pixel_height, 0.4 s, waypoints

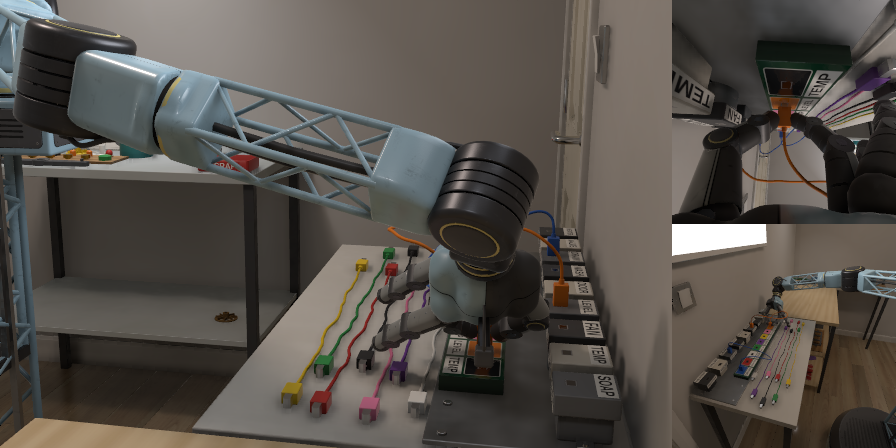R 173 340 951, 15 68 72, -98 0 21, 11, tips 0 -18 174, 30 117 163, 0 16 177, -30 118 163. Base. Camera 394, 0 22 97, 100 0 0

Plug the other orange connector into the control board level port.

R484333045500501501489t500528485i500487508m500455472r500487509
